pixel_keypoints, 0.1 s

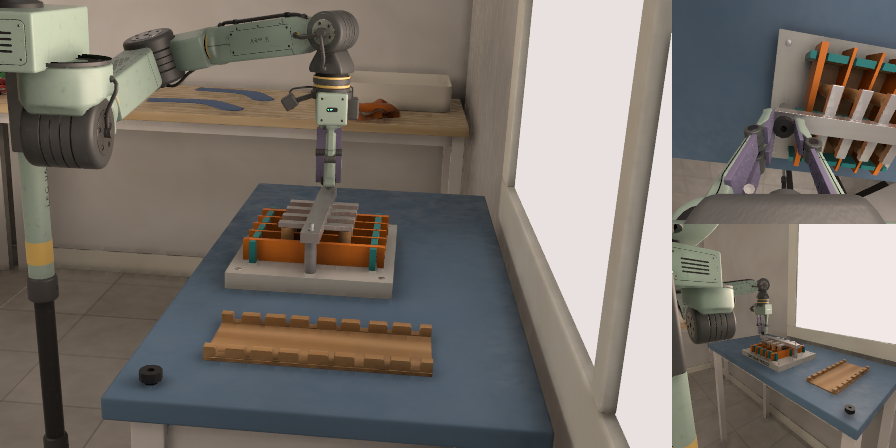R -13 -87 1501, -3 96 29, 5 29 -96, 24. Base. Camera 468, 4 -96 -29

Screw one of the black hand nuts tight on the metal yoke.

R494323501495422497486427505 B500500500
